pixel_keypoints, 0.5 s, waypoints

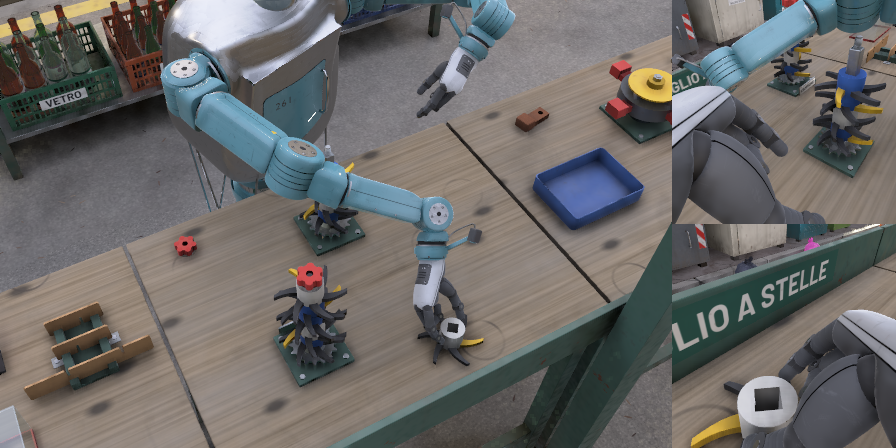R 220 199 1424, 48 80 37, -63 60 -48, 35, tips 16 12 125, 15 81 125, 6 43 74. L 184 -263 1569, -62 45 64, 9 -77 63, 38, tips 15 -10 124, 15 -83 125, 6 -43 74. Base. Camera 1274, 0 -63 -77

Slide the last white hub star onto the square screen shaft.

R586584502617646498607663505t500510499i500488499m500500499 L625267500584302501584332499t500500500i500500500m500500499
